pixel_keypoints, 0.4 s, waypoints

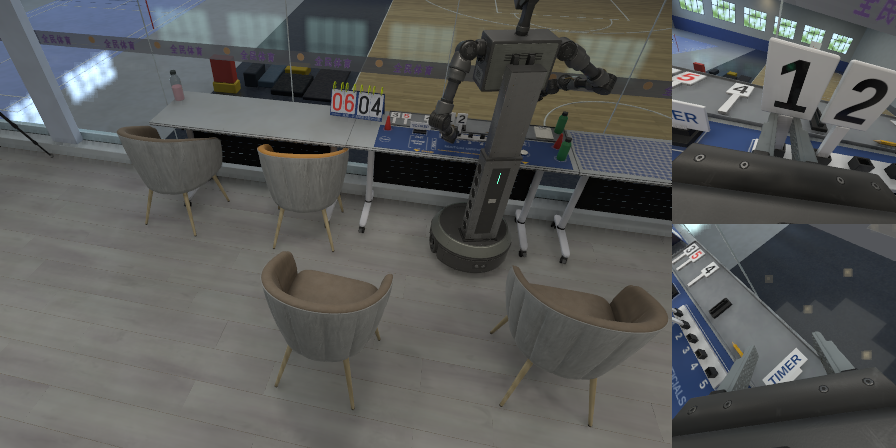R 1255 -821 2863, -49 19 85, 71 -47 52, 76. L 753 -661 2866, 22 -51 83, 98 14 -17, 19. Base. Camera 2269, 0 -74 -67

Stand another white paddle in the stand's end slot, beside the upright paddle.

R701304500 L611360500616352499606351501
